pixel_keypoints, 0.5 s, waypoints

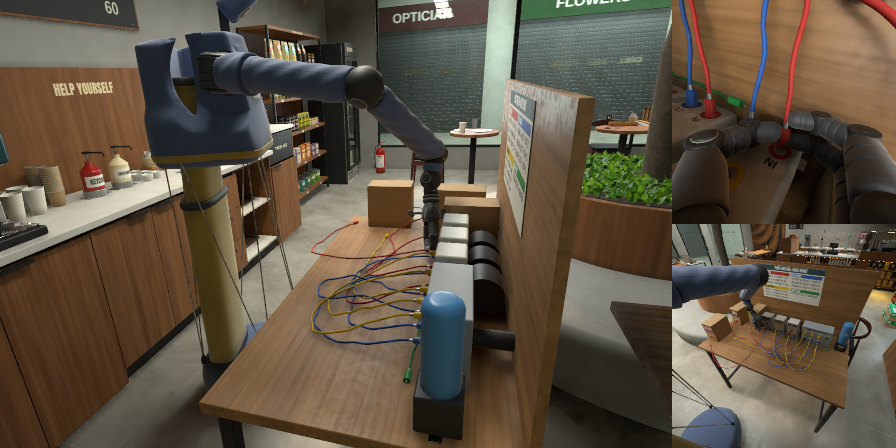R 346 101 1461, 0 100 -9, 16 9 98, 6, tips 0 -14 157, 15 13 160, -15 15 161. Base. Camera 637, -5 -94 -34

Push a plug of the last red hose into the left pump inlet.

R598491491599541501599540494t500519489i500483490m500481489 B500500500
